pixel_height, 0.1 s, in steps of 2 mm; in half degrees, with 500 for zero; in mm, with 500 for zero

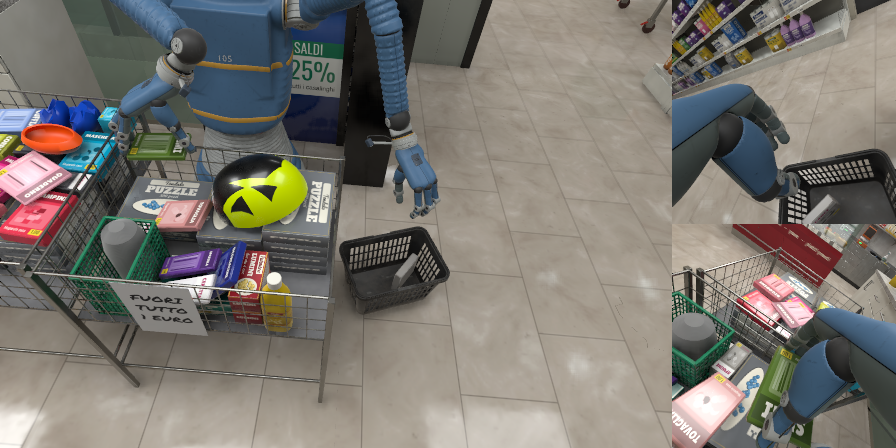R -464 763 898, 1 100 -5, -100 1 -6, 154, tips 27 -16 197, 37 167 198, 7 166 199, -22 166 194. L 332 1054 983, 4 100 -6, -57 7 82, 60, tips 27 -32 198, 37 -118 199, 7 -118 199, -22 -119 193. Camera 1644, 5 77 64, 100 -6 0

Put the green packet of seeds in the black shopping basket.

R154140450500500501488t501518505i500488504m500496501r499497501 L407204295500500500499t499500500i500501500r500500500
